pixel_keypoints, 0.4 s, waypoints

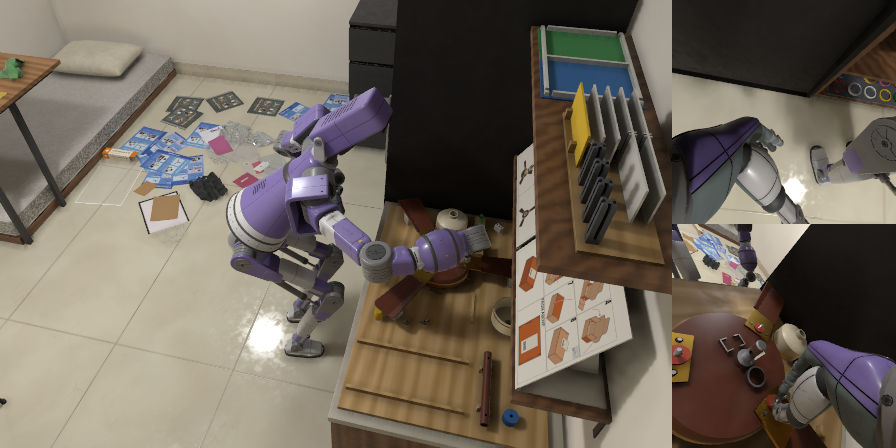R 422 104 1723, 23 68 70, -6 -71 70, 6, tips 13 32 124, 16 61 125, 6 44 74, -10 40 66. L -36 -6 2471, -58 81 5, -66 -43 -62, 96, tips 15 12 123, 21 -106 124, 4 -106 125, -13 -107 122. Base. Camera 2181, -1 -71 -71

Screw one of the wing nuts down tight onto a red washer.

R625507503628550502628544498t503501500i500499500m500500500r500500500 L506465500
